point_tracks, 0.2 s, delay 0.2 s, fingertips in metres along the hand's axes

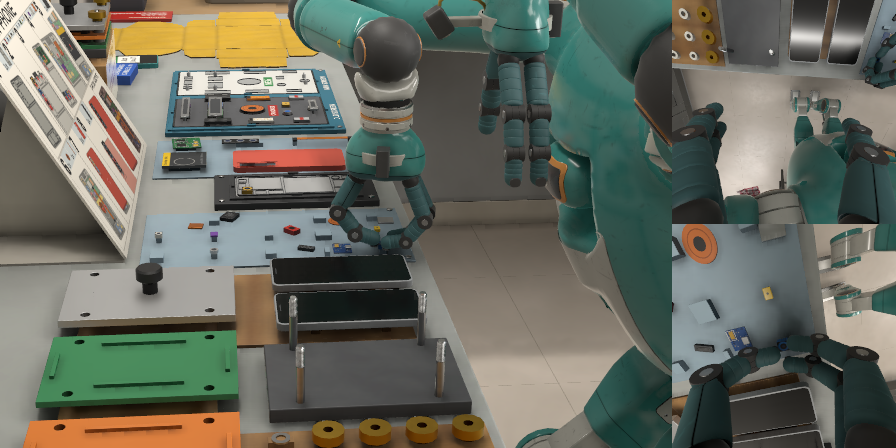R 55 26 1314, -1 93 38, 99 5 -10, 3, tips 0 -12 129, 12 11 131, -12 6 129. L 159 -76 1050, -1 92 38, -11 -38 92, 126, tips 0 75 145, 12 -74 147, -12 -74 147. Base. Camera 526, 1 -93 -38
0: (384.3, 148.0, 1.269)
1: (371.9, 244.8, 1.316)
2: (391.8, 245.8, 1.313)
3 thumb: (0.000, -0.012, 0.129)
4 index: (0.012, 0.011, 0.131)
5 middle: (-0.012, 0.006, 0.129)
10: (514.2, 14.7, 1.004)
11: (486.8, 119.2, 1.117)
12: (525.5, 168.2, 0.983)
13 thumb: (0.000, 0.075, 0.145)
14 index: (0.012, -0.074, 0.147)
15 middle: (-0.012, -0.074, 0.147)
base: (0.000, 0.000, 0.000)

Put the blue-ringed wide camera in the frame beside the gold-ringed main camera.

0: (373.2, 128.4, 1.276)
1: (361.8, 225.2, 1.323)
2: (378.7, 226.2, 1.321)
3 thumb: (0.000, -0.009, 0.128)
4 index: (0.012, 0.007, 0.129)
